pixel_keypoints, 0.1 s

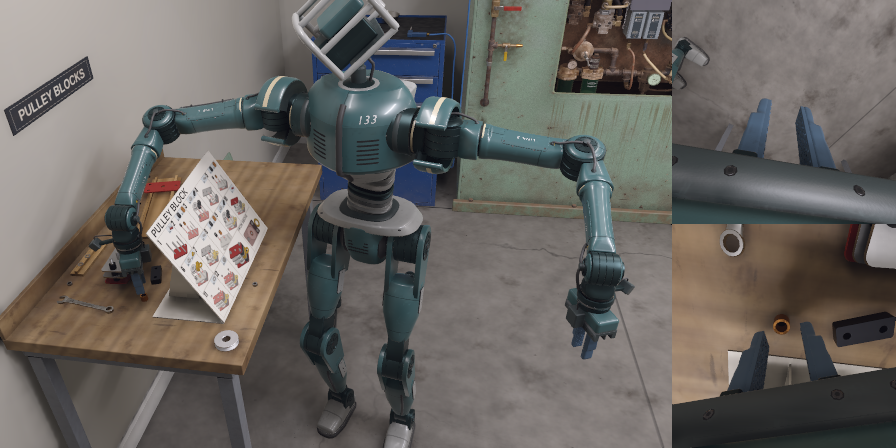R -511 158 1579, 4 83 56, -21 -54 81, 33. L 517 259 1271, 4 83 56, 21 54 -82, 26. Base. Camera 1042, -4 -83 -56

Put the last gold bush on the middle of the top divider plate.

R296536500304600500306581500 L754617500 B500500500
